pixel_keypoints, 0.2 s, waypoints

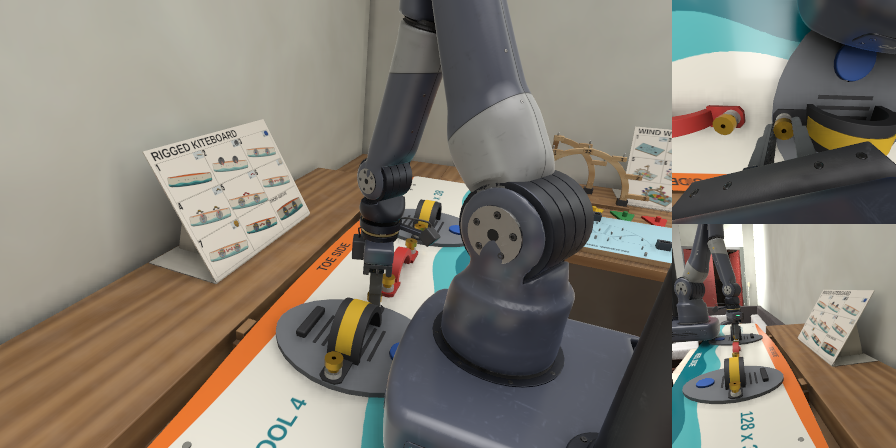R 71 128 739, -3 91 42, -11 41 -90, 25. Base. Camera 477, 3 -91 -42

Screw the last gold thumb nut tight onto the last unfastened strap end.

R542514500544592502530614498 B500500500
